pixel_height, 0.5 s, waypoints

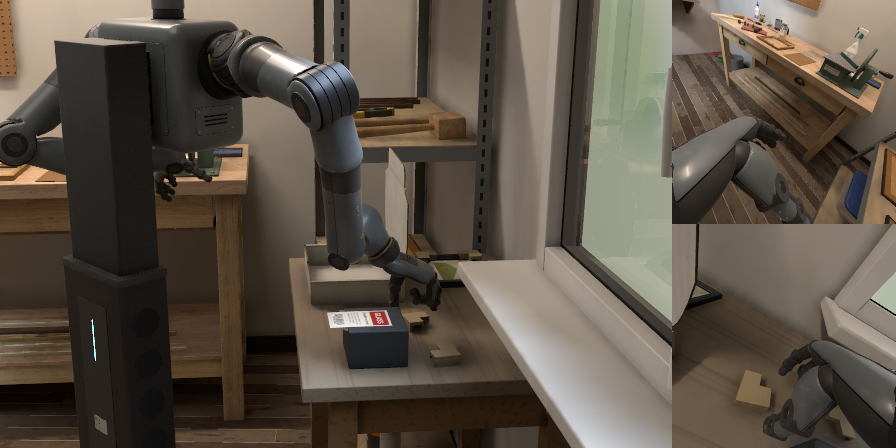R 159 643 1662, 5 99 15, 100 -6 1, 39, tips 16 7 124, 27 83 125, 6 44 74, -13 40 67. L -373 511 2194, 52 68 52, 84 -30 -45, 96, tips 17 13 122, 29 -106 123, 6 -107 125, -18 -107 121. Base. Camera 699, 0 27 96, 100 0 0

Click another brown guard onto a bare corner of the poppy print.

R414320021500500500473t501516499i498475499m500500500r500500500 L188182188 B500500500
